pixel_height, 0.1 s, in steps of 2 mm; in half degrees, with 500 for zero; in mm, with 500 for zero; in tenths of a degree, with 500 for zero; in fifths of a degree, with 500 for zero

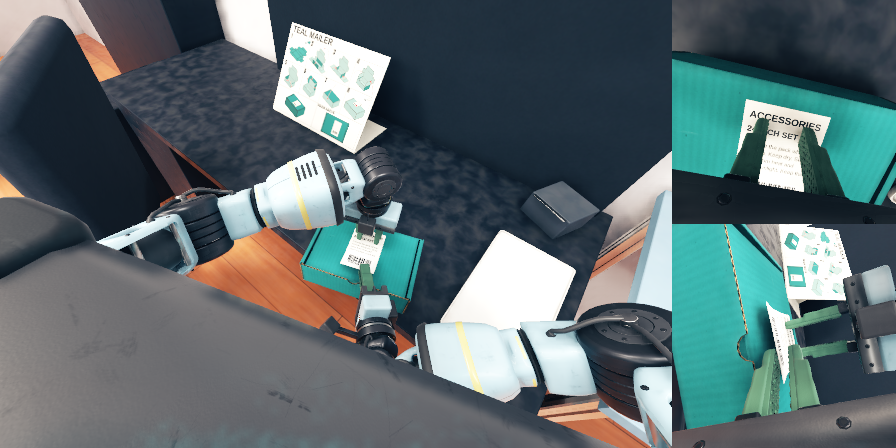R 60 547 285, -6 19 98, 7 -98 20, 10. L 76 551 381, 3 100 6, 94 -1 -35, 30. Base. Head 21 53. Camera 1384, 0 80 60, 100 0 0

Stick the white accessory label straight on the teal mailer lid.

R362275419500500500500 L367236414500500499499 B500500500
